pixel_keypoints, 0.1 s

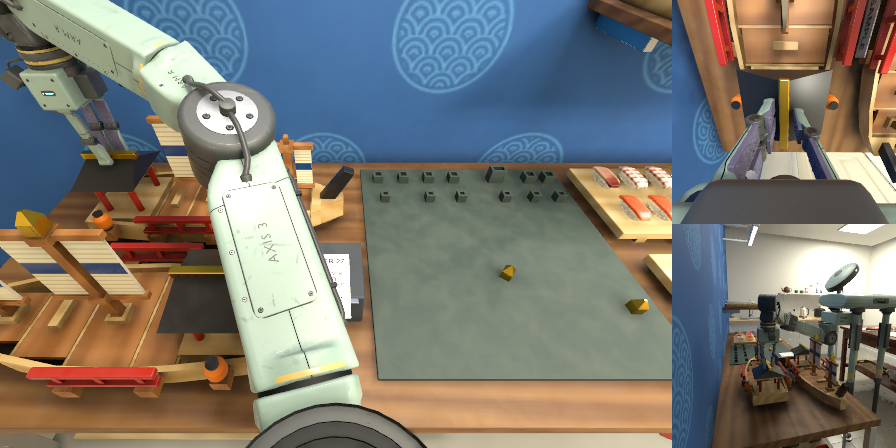R -405 -131 569, 0 69 72, 0 72 -69, 23. Base. Head 0 46. Camera 491, 0 -70 -72

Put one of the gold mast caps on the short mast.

R228278489
